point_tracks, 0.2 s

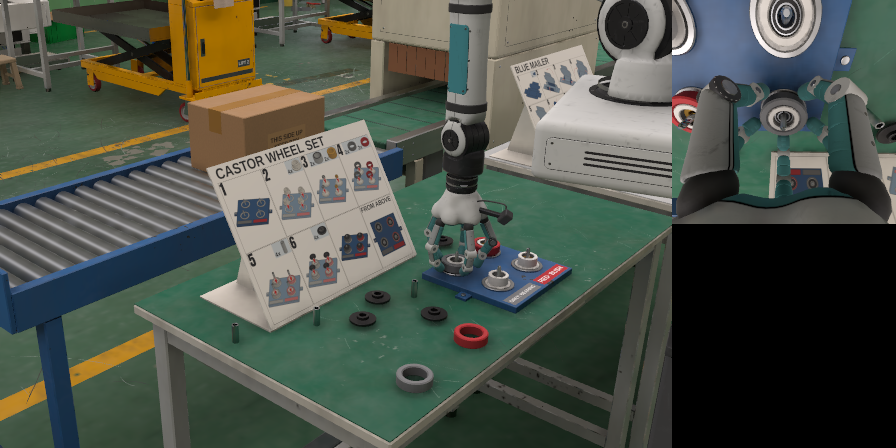R 236 71 1593, -1 92 39, -100 -3 6, 63, tips 0 -41 147, 38 -12 146, 23 32 147, -24 31 147, -38 -13 146. Base. Camera 722, 1 -92 -39
0: (459.3, 202.2, 1.546)
1: (476.6, 259.9, 1.590)
2: (433.9, 258.3, 1.595)
3: (0.000, -0.041, 0.147)
4: (0.038, -0.012, 0.146)
5: (0.023, 0.032, 0.147)
6: (-0.024, 0.031, 0.147)
7: (-0.038, -0.013, 0.146)
base: (0.000, 0.000, 0.000)

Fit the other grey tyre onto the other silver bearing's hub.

0: (459.3, 202.1, 1.546)
1: (478.2, 259.9, 1.590)
2: (432.3, 258.2, 1.595)
3: (0.000, -0.042, 0.147)
4: (0.040, -0.013, 0.146)
5: (0.026, 0.035, 0.147)
6: (-0.025, 0.035, 0.147)
7: (-0.041, -0.013, 0.146)
